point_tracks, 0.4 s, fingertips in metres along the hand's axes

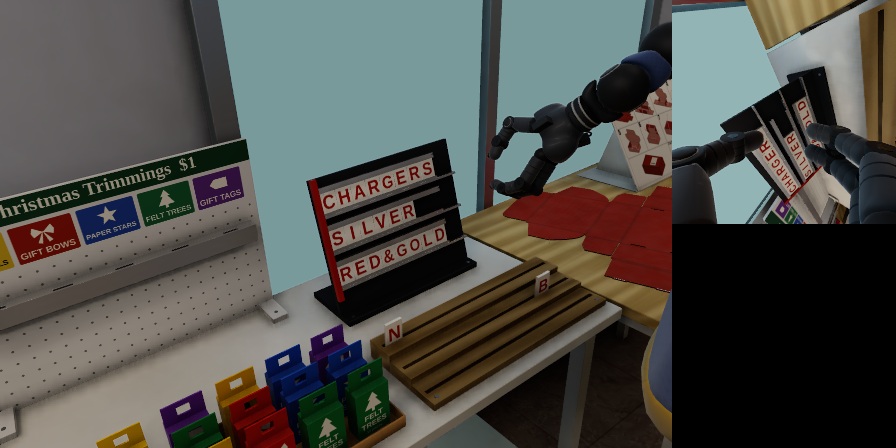R 321 -108 1045, -55 42 72, 6 88 -47, 52, tips 0 -37 167, 15 36 168, -15 38 171. Camera 627, -9 -90 -43
0: (547.9, 135.6, 0.958)
1: (493.5, 153.8, 1.062)
2: (500.9, 183.8, 1.028)
3 thumb: (0.000, -0.037, 0.167)
4 index: (0.015, 0.036, 0.168)
5 middle: (-0.015, 0.038, 0.171)

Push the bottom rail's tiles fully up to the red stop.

0: (547.7, 135.7, 0.958)
1: (492.9, 152.1, 1.064)
2: (501.2, 185.7, 1.026)
3 thumb: (0.000, -0.042, 0.168)
4 index: (0.015, 0.041, 0.170)
5 middle: (-0.015, 0.041, 0.169)
